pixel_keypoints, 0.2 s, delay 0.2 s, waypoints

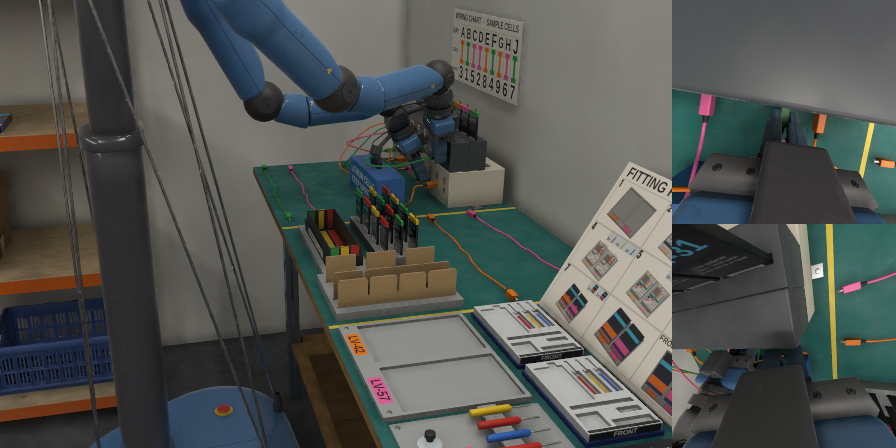R 257 -171 1851, 10 76 64, 22 61 -76, 12. L 229 -130 1974, 44 80 41, 23 34 -91, 12. Base. Camera 622, -1 -94 -35

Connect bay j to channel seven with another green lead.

R601335500598390502604404497 L567369500588429498582422503 B499500500
